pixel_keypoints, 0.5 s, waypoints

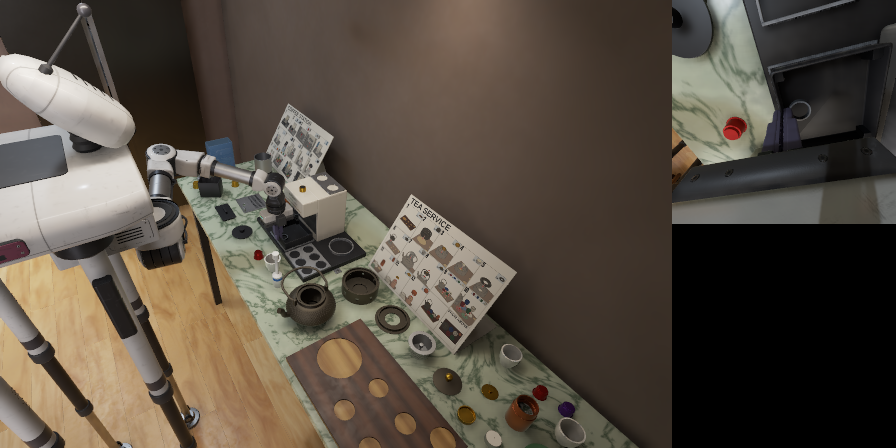R -214 44 1406, -3 79 62, 84 -31 44, 2. Base. Camera 964, 4 -78 -62

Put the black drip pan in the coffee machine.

R440478502440518503444517500 B500500500
